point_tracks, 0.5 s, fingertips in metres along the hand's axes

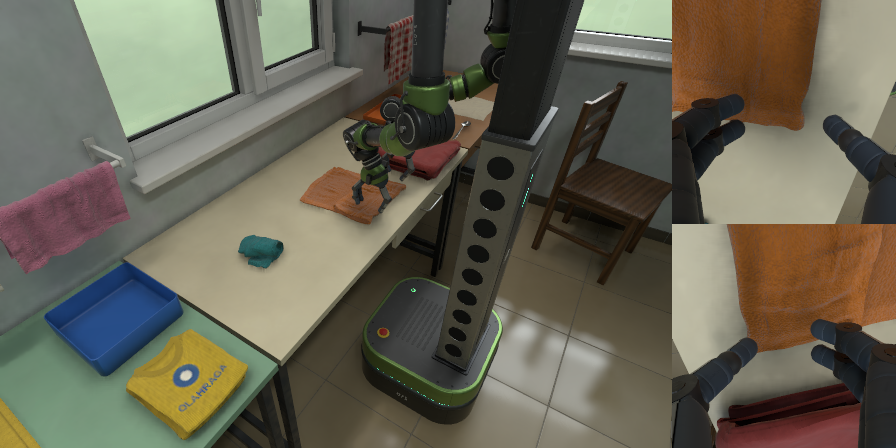R 211 -181 1439, -12 71 69, -81 -47 34, 43, tips 0 -31 146, 12 30 147, -12 30 147. L 112 -66 1319, -6 74 67, 82 42 -39, 64, tips 0 41 146, 12 -40 147, -12 -40 147. Base. Camera 979, -3 -78 -62
0: (402.1, 143.7, 1.357)
1: (401.7, 176.1, 1.428)
2: (386.4, 168.5, 1.450)
3 thumb: (0.000, -0.031, 0.146)
4 index: (0.012, 0.030, 0.147)
5 middle: (-0.012, 0.030, 0.147)
10: (373.8, 172.4, 1.239)
11: (380.2, 208.0, 1.302)
12: (358.4, 197.6, 1.335)
13 thumb: (0.000, 0.041, 0.146)
14 index: (0.012, -0.040, 0.147)
15 middle: (-0.012, -0.040, 0.147)
base: (0.000, 0.000, 0.000)

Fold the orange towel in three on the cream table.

0: (401.7, 143.1, 1.355)
1: (401.4, 175.6, 1.427)
2: (386.1, 167.9, 1.449)
10: (371.0, 171.4, 1.239)
11: (377.7, 206.6, 1.304)
12: (356.3, 196.5, 1.336)
13 thumb: (0.000, 0.040, 0.146)
14 index: (0.012, -0.038, 0.147)
15 middle: (-0.012, -0.038, 0.147)
